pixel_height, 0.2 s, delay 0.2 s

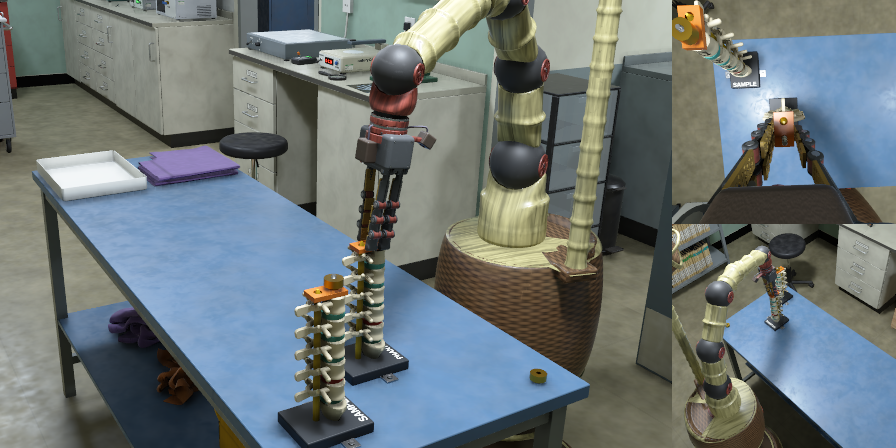R 70 496 1285, -12 99 -6, -51 -1 86, 31. Base. Camera 749, 1 35 94, 100 -2 0

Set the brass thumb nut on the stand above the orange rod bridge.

R371233253500500500513 B500500500
